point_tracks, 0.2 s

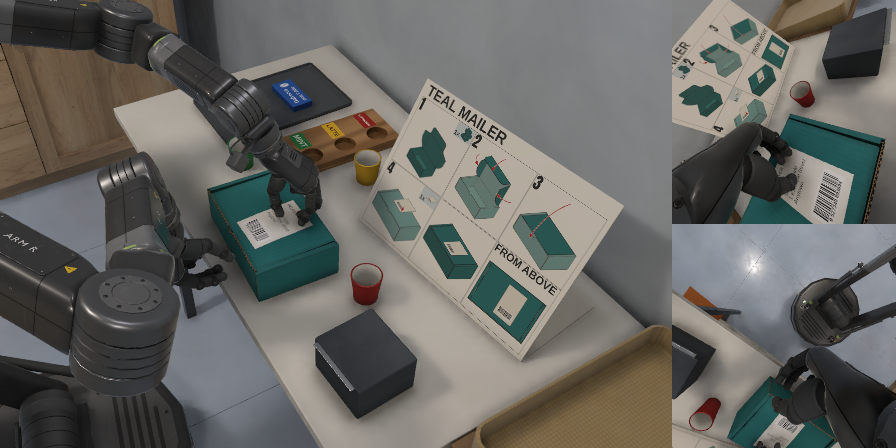R -178 63 1113, 70 13 70, -51 78 37, 16, tips 15 32 125, 24 62 126, 6 62 125, -10 40 66, -22 39 60. L -82 -20 1276, -16 69 71, -98 -21 -2, 23, tips 15 -30 125, 24 -70 127, 6 -65 126, -10 -40 66, -21 -39 60. Base. Camera 974, 1 -71 -70
0: (152.5, 256.3, 1.029)
1: (225.8, 255.0, 1.106)
2: (215.4, 272.4, 1.120)
3: (0.015, 0.032, 0.125)
4: (0.024, 0.062, 0.126)
5: (0.006, 0.062, 0.125)
6: (-0.010, 0.040, 0.066)
7: (-0.022, 0.039, 0.060)
10: (297.2, 161.1, 1.192)
11: (277.3, 209.3, 1.276)
12: (300.9, 214.3, 1.277)
13: (0.015, -0.030, 0.125)
14: (0.024, -0.070, 0.127)
15: (0.006, -0.065, 0.126)
16: (-0.010, -0.040, 0.066)
17: (-0.021, -0.039, 0.060)
base: (0.000, 0.000, 0.000)

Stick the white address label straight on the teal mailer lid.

0: (151.9, 257.5, 1.025)
1: (225.6, 256.3, 1.103)
2: (215.1, 273.7, 1.116)
4: (0.024, 0.063, 0.126)
7: (-0.021, 0.039, 0.060)
10: (295.2, 165.7, 1.198)
11: (274.8, 213.1, 1.282)
12: (298.3, 218.3, 1.283)
13: (0.015, -0.030, 0.124)
14: (0.025, -0.071, 0.128)
15: (0.006, -0.064, 0.125)
16: (-0.010, -0.041, 0.066)
base: (0.000, 0.000, -0.001)
